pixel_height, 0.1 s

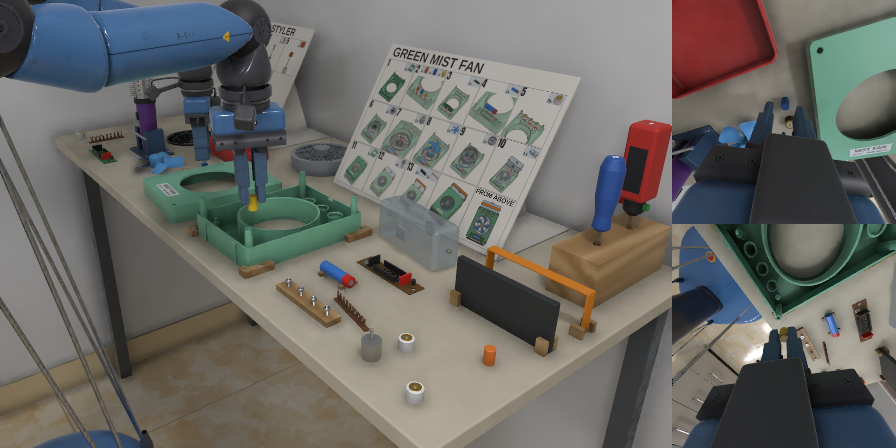R -119 324 802, 0 100 -1, 95 0 30, 12. L -282 404 1230, 0 100 0, 13 0 -99, 30. Base. Camera 451, 0 42 91, 100 0 0

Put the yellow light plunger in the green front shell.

R243191117501485500495 L202151047 B500500500
